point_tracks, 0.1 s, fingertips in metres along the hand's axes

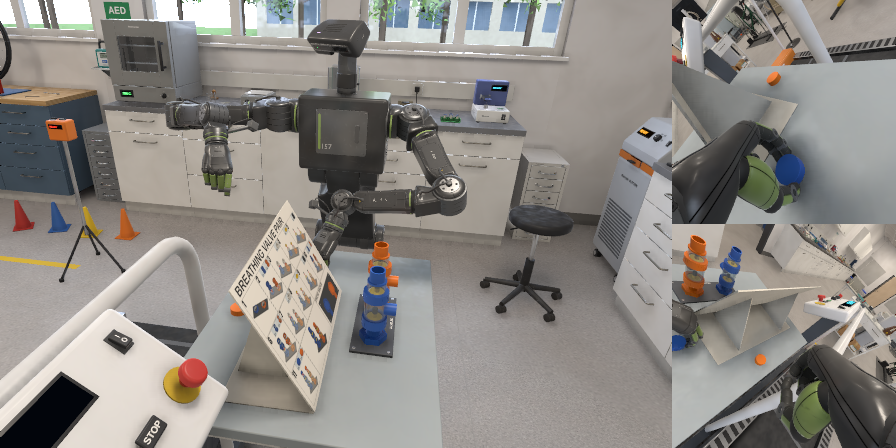R -296 -76 1181, -4 91 42, 26 41 -87, 0, tips 16 42 104, 19 51 106, 7 44 62, -10 43 56, -22 42 51. L -57 145 1274, -2 90 43, 62 -32 71, 35, tips 15 -21 124, 23 -72 125, 6 -71 125, -10 -40 61, -21 -40 55. Base. Camera 692, 3 -90 -43
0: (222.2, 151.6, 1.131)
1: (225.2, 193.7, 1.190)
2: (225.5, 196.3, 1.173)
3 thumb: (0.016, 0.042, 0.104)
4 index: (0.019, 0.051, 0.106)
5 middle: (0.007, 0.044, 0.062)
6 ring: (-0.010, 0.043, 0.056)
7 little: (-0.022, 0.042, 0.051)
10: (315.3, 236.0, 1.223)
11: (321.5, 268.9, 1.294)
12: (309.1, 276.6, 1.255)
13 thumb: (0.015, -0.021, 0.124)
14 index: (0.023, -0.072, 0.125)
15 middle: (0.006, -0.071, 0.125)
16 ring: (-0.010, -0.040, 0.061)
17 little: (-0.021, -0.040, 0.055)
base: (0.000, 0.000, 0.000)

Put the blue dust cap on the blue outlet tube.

0: (222.3, 151.6, 1.131)
1: (225.2, 193.7, 1.190)
2: (225.5, 196.4, 1.172)
3 thumb: (0.017, 0.041, 0.103)
4 index: (0.020, 0.052, 0.105)
5 middle: (0.007, 0.045, 0.059)
6 ring: (-0.010, 0.044, 0.054)
7 little: (-0.022, 0.043, 0.049)
10: (315.2, 232.5, 1.218)
11: (319.8, 266.7, 1.284)
12: (310.7, 272.2, 1.255)
13 thumb: (0.016, -0.033, 0.122)
14 index: (0.023, -0.066, 0.124)
15 middle: (0.006, -0.066, 0.124)
16 ring: (-0.010, -0.040, 0.059)
17 little: (-0.021, -0.040, 0.054)
